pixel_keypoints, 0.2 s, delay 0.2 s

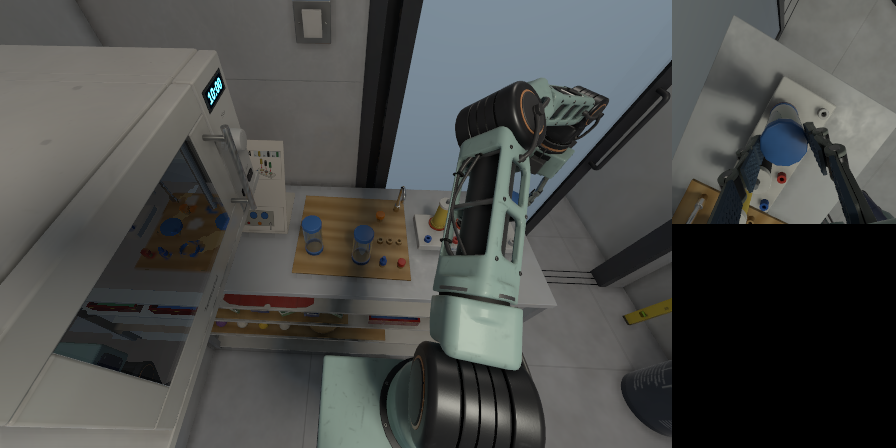R 514 -77 804, -1 61 79, 67 59 -45, 56. Base. Camera 759, 0 -61 -79

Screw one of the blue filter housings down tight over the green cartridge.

R697411498659446502688471495 B500500500
